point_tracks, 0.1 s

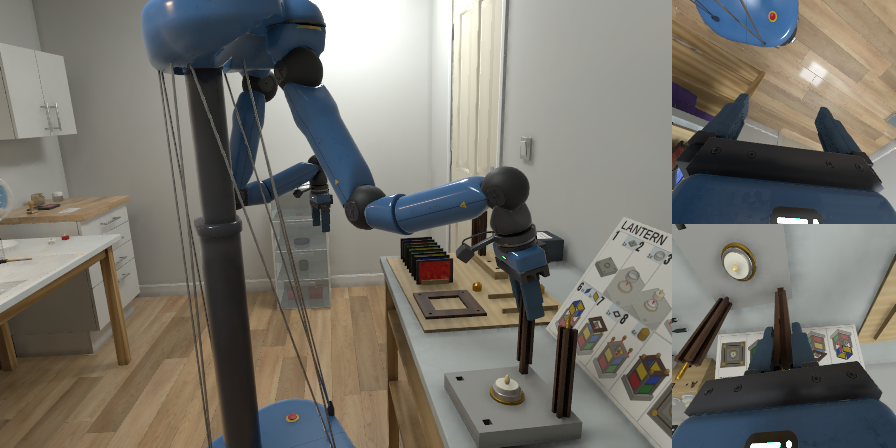R 344 148 800, 29 92 25, -10 -23 97, 23. L -55 6 1661, 5 97 24, -36 -21 91, 94. Base. Camera 512, -5 -97 -24
0: (515.9, 245.2, 0.770)
1: (535.4, 312.0, 0.779)
2: (522.8, 301.8, 0.821)
10: (318.3, 192.5, 1.632)
11: (315.2, 221.5, 1.713)
12: (325.4, 228.0, 1.609)
base: (0.000, 0.000, 0.000)

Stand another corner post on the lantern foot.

0: (515.4, 248.2, 0.771)
1: (531.3, 312.0, 0.791)
2: (525.6, 307.2, 0.811)
10: (318.4, 192.5, 1.632)
11: (315.2, 221.5, 1.713)
12: (325.5, 228.0, 1.609)
